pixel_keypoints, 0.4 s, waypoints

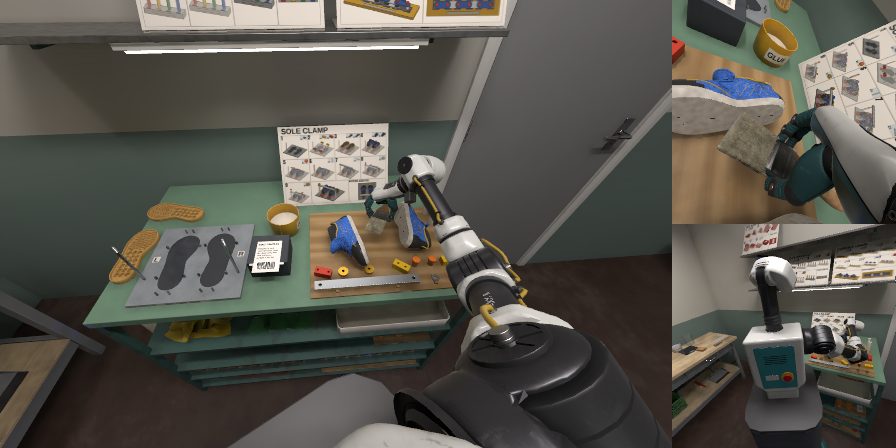R 147 -28 829, 0 70 71, -91 -30 30, 45, tips 15 16 124, 24 76 125, 7 76 126, -10 41 57, -22 41 52. Base. Head -30 45. Camera 670, 0 -70 -71

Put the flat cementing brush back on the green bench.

R546428478549480468537470482t503532492i498484497m499484496r500500500l501500500 B500500500 E501500
